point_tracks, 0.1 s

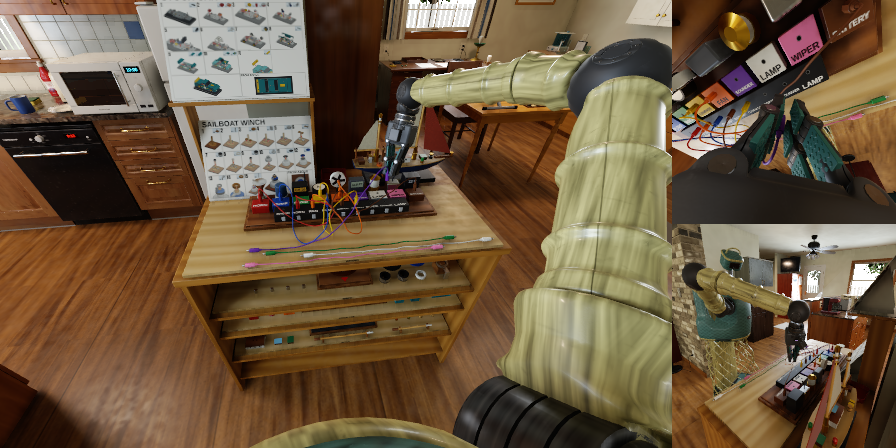R 184 -181 912, -17 89 42, 77 38 -50, 11. Base. Head -29 39. Camera 620, 0 -77 -64
0: (400.4, 131.1, 0.861)
1: (386.6, 167.2, 0.919)
2: (394.7, 169.8, 0.904)
base: (0.000, 0.000, 0.000)
head: (-0.514, 0.689)

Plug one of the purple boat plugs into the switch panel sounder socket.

0: (400.7, 134.7, 0.876)
1: (387.0, 170.4, 0.926)
2: (392.3, 172.2, 0.917)
